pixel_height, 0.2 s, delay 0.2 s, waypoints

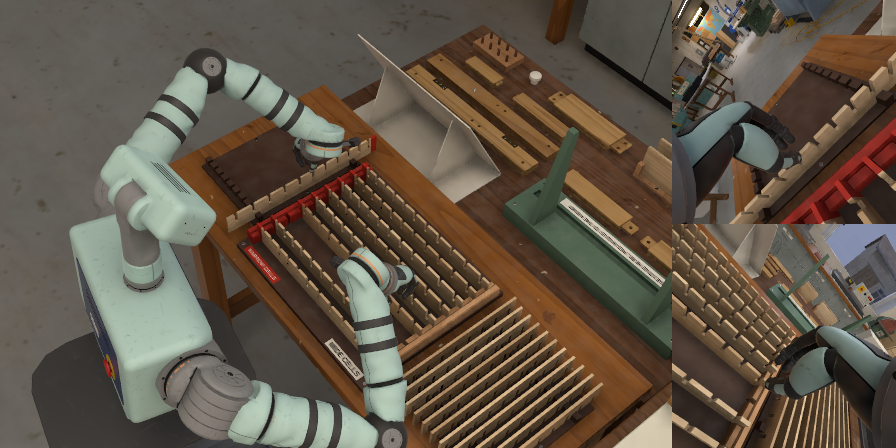R 113 1433 952, 0 100 0, 80 0 60, 19, tips 13 24 105, 18 55 105, 3 56 105. L -70 1501 1364, 0 100 0, 55 0 -83, 12, tips 13 -27 104, 18 -51 106, 4 -52 105. Base. Camera 1585, 0 78 62, 100 0 0

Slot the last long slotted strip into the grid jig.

R395295151500499500499t499500500 L303166073500494500501t500501500i500500500m500500500 B500500501
